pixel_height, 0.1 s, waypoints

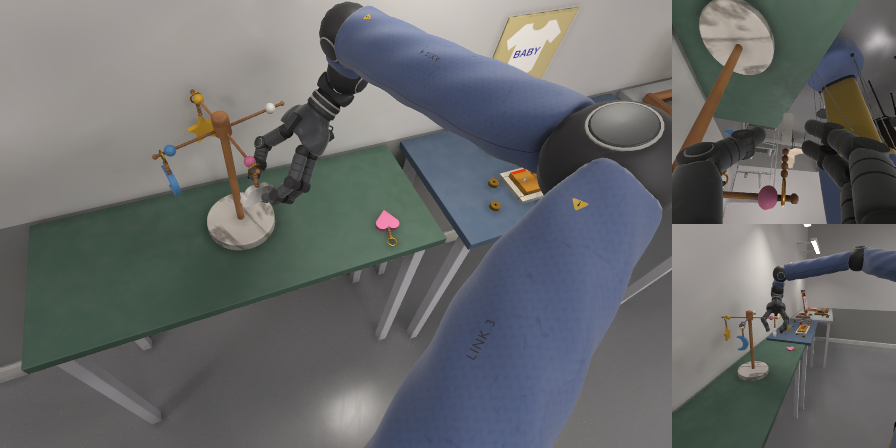R -102 605 539, -57 71 -41, 59 1 -81, 49, tips 0 -35 176, 15 36 178, -15 35 178. Base. Camera 862, 5 80 59, 100 -6 0

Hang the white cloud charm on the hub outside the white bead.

R263185252500501500487t500507500i500494500m500492500 B500500500
